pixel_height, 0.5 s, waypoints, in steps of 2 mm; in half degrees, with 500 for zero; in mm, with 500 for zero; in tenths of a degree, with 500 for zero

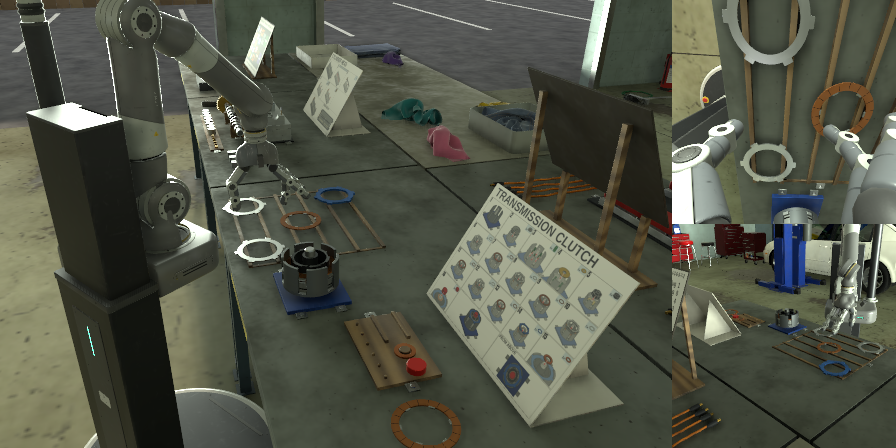R -211 663 1458, 1 100 -1, 96 -1 29, 110, tips 0 -68 176, 30 125 157, 0 65 178, -30 125 157. Base. Camera 1601, 0 45 89, 100 0 0

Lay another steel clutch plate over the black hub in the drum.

R245193454502500500501t500500500i500500500m500500500r500500500 B500500500
